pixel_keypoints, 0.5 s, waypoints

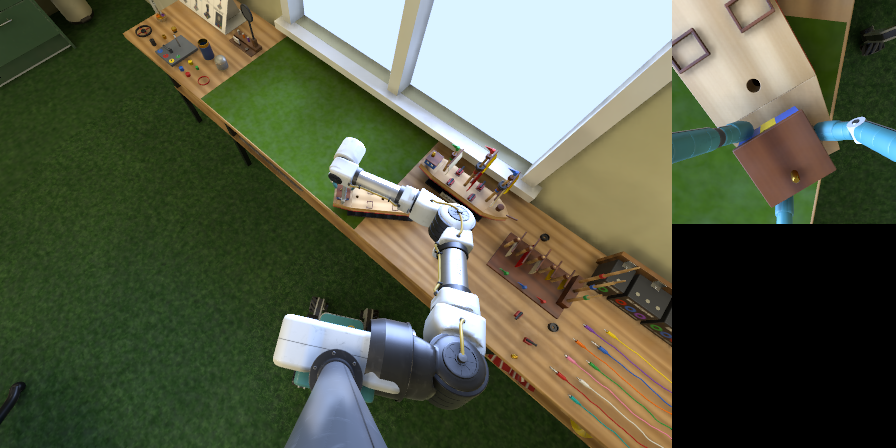R 31 -130 1210, -5 30 95, -92 36 -16, 58, tips 0 -35 200, 29 17 199, -31 19 200. Base. Camera 1194, 0 -36 -93

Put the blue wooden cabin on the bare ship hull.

R509426510513448504499456502t500502500i500500500m501499500 B500500500
